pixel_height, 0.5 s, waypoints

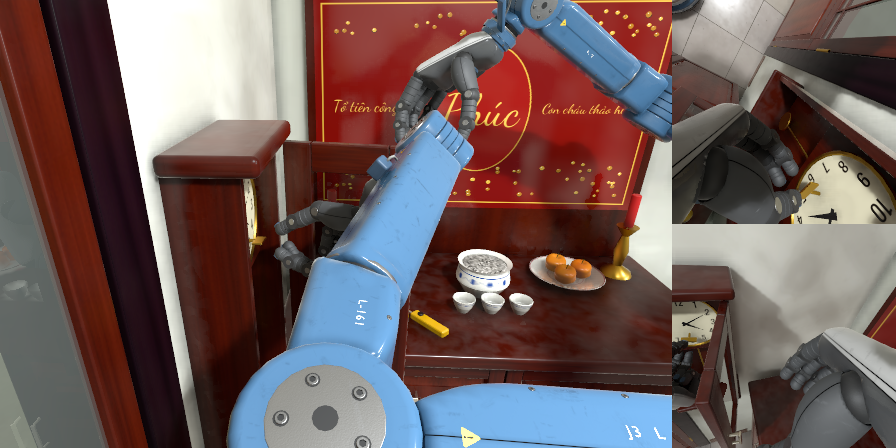R 178 170 808, -18 92 -35, -77 9 63, 93, tips 22 10 177, 30 127 178, 6 122 178, -18 123 173, -39 133 153. L -81 307 645, -91 18 38, -12 -98 17, 15, tips 22 -48 176, 34 -86 178, 9 -82 176, -14 -61 83, -31 -57 75. Camera 686, 0 40 92, 100 0 0

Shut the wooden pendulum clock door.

R415164460467490520463t500519500i500479500m500479500r500479500l500482502 L293255398502510486541t500522500i500480500m500477501r500502509l501502509
